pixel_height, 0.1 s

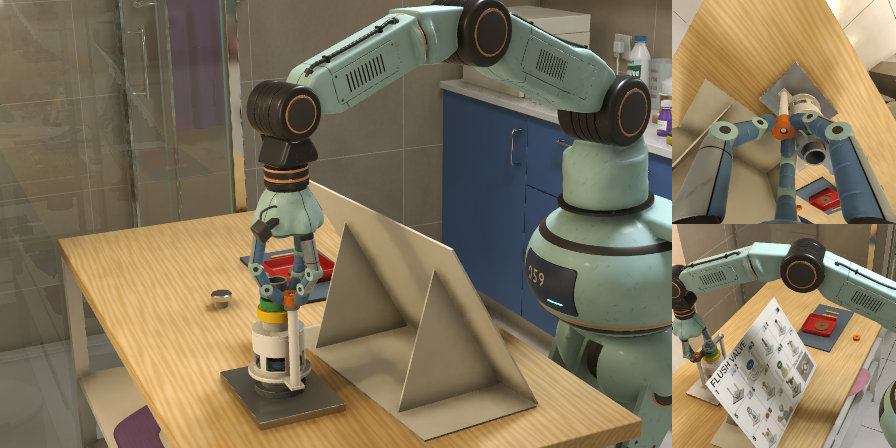R -73 510 1301, 0 100 0, -65 0 76, 21, tips 0 -19 146, 16 7 146, -14 14 146. Base. Camera 695, -1 30 95, 100 2 0

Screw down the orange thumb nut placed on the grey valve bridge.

R291290185500490500485t500512495i483498493m509481492 B500500500
